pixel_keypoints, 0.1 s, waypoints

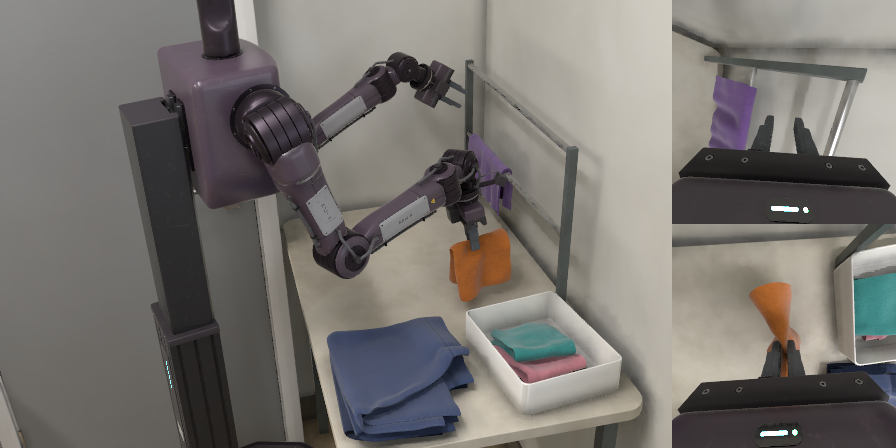R 320 44 1821, 24 84 49, 22 45 -87, 8. L 333 -340 2109, 79 29 54, 45 -87 -20, 29. Base. Camera 1081, -7 -88 -47

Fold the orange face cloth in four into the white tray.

R635468487642530486646536489 L590285500 B500500500
